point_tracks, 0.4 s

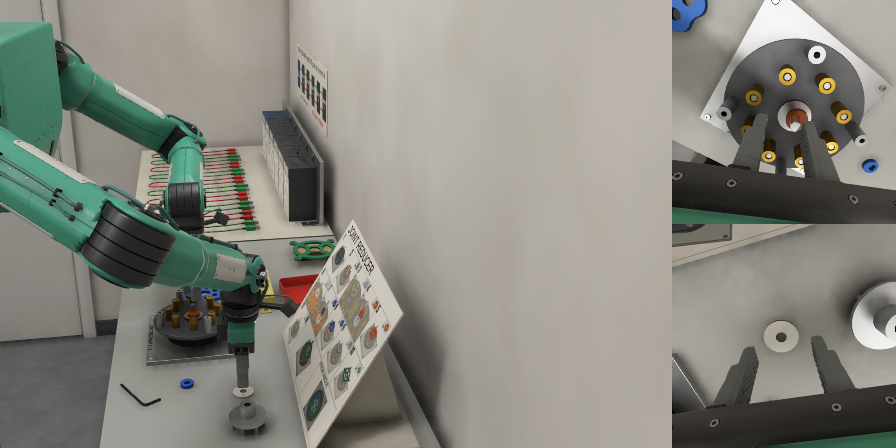R -176 280 1446, -2 93 37, 9 37 -93, 53. L -309 144 1635, 0 93 37, 59 30 -75, 33. Base. Camera 843, 1 -93 -37
0: (240.4, 314.9, 1.402)
1: (242.6, 360.7, 1.480)
2: (241.8, 381.6, 1.412)
10: (187.0, 238.7, 1.591)
11: (196.2, 294.9, 1.615)
12: (185.3, 285.9, 1.654)
base: (0.000, 0.000, 0.000)

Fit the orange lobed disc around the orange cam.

0: (240.4, 314.2, 1.403)
1: (242.6, 360.1, 1.480)
2: (241.8, 381.0, 1.413)
10: (185.2, 215.8, 1.692)
11: (195.6, 272.2, 1.701)
12: (181.4, 258.1, 1.771)
